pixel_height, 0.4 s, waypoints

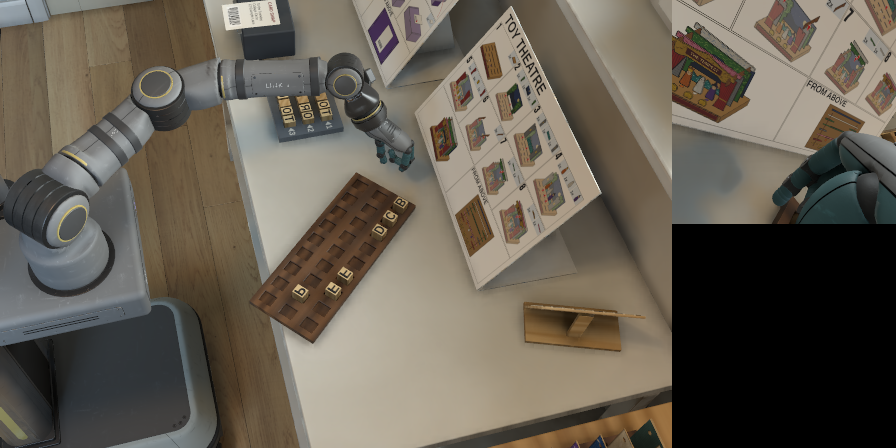R 145 1195 912, -1 100 0, 88 0 -48, 14, tips 12 21 104, 13 58 105, 5 36 62. Base. Camera 1255, 3 84 54, 100 -3 0

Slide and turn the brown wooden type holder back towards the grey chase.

R404174056500510500500t500500500i499500500m500500500 B500500500
